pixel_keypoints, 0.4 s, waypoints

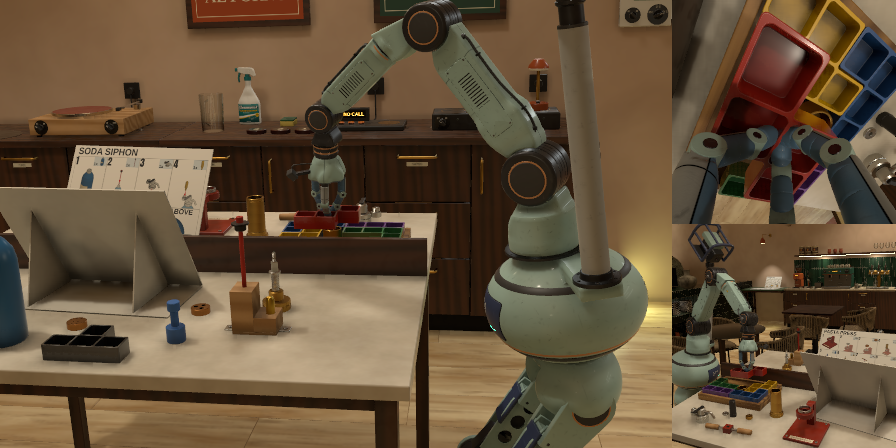R -19 -34 2037, 3 88 46, 14 -46 87, 0, tips 0 -14 145, 5 0 146, -4 0 146. Base. Camera 1493, -4 -96 -27

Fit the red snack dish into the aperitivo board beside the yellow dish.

R490428504491500498493487509t500520488i470486474m531485473 B500500500
